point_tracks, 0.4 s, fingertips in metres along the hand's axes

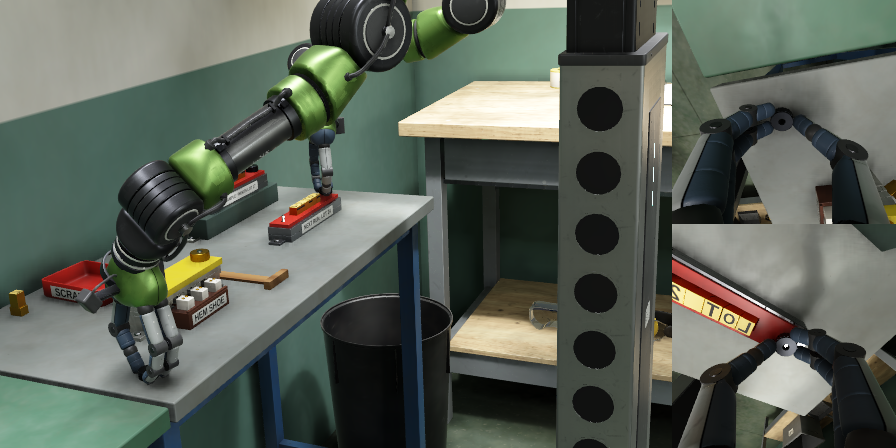R -22 -75 1810, 6 95 30, -17 -29 94, 16, tips 0 -17 145, 12 15 146, -12 17 146. L -240 178 1166, 6 95 29, -76 -15 63, 20, tips 0 19 146, 12 -18 147, -12 -19 147. Base. Camera 519, -6 -95 -30
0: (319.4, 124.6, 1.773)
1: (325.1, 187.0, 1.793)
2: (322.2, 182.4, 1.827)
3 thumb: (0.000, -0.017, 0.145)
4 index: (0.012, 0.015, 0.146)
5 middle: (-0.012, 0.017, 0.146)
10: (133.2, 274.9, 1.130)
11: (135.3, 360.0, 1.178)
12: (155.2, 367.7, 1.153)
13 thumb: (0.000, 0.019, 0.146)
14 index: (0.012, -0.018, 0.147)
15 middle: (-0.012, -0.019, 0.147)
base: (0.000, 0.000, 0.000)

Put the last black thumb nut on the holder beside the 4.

0: (319.4, 125.2, 1.774)
1: (324.5, 186.6, 1.800)
2: (322.7, 183.9, 1.820)
3 thumb: (0.000, -0.006, 0.141)
4 index: (0.012, 0.009, 0.144)
5 middle: (-0.012, 0.007, 0.143)
10: (133.2, 275.5, 1.131)
11: (139.8, 362.2, 1.173)
12: (150.5, 366.4, 1.159)
13 thumb: (0.000, 0.006, 0.141)
14 index: (0.012, -0.009, 0.143)
15 middle: (-0.012, -0.008, 0.144)
